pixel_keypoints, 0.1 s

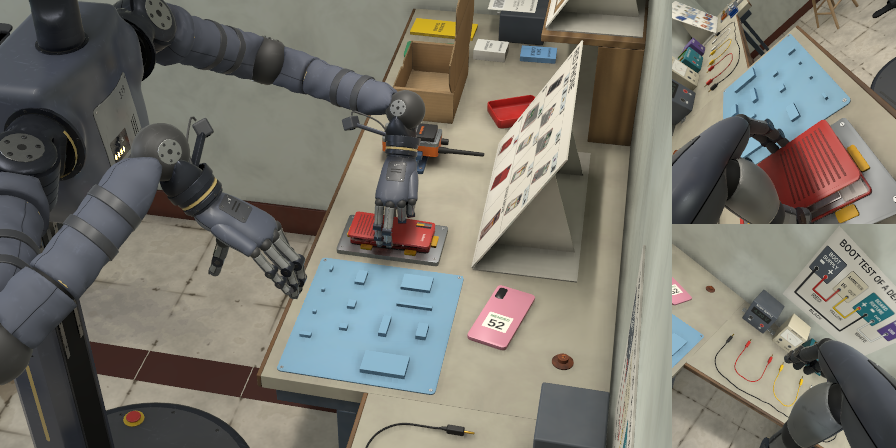R -107 67 1511, 4 79 61, 97 12 -21, 96, tips 15 -12 123, 21 106 124, 4 106 125, -13 107 122, -28 104 102. L 99 5 2110, 4 79 61, 21 -60 77, 71, tips 15 -4 125, 24 -89 125, 6 -90 125, -10 -43 56, -22 -41 51. Base. Camera 1339, -4 -79 -61

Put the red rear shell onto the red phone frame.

R413467500 L551424506555483503548520509t501488500i499509500m500503499r500500500l500500500 B500500500
